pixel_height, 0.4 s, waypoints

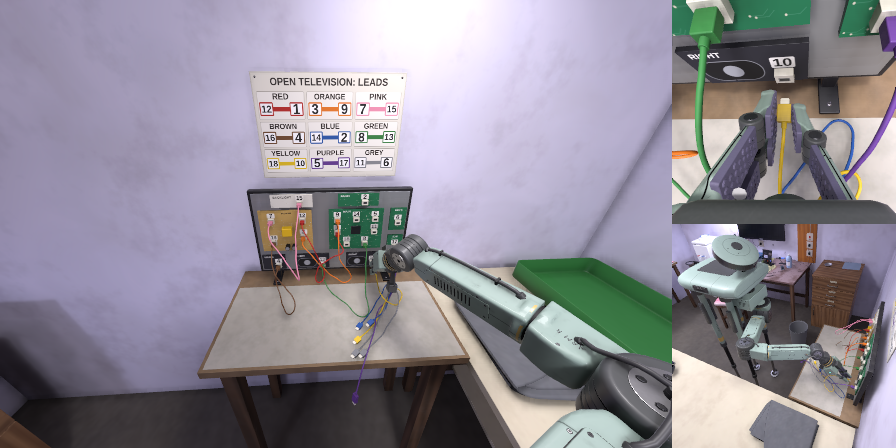R 137 476 609, -15 71 68, 99 13 8, 13. Base. Head -3 27. Camera 564, 0 45 89, 100 0 0

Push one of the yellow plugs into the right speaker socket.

R374265088500501499487 B500500500
